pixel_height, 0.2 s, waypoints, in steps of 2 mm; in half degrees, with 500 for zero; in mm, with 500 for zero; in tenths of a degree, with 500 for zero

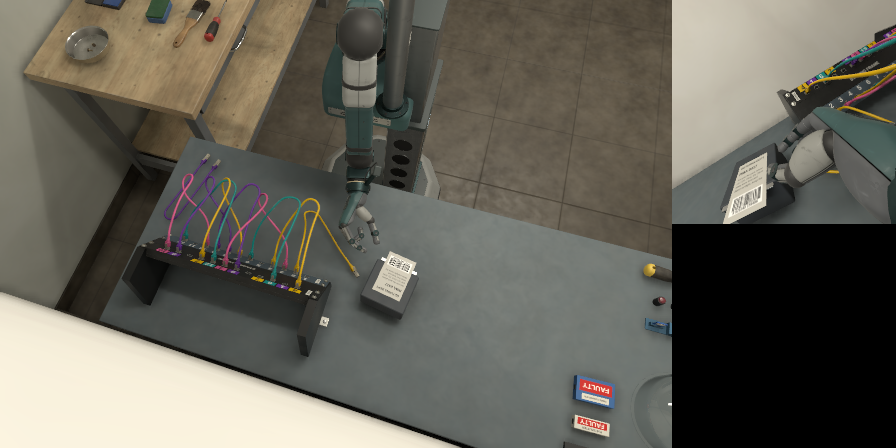R 27 1128 402, 53 35 -77, -82 2 -57, 12, tips 15 28 124, 16 66 125, 6 44 74. Base. Camera 2090, -5 93 38, 100 5 0

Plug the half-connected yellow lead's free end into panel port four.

R368243481500500500501t500501500i500500500m500500500 B509500501
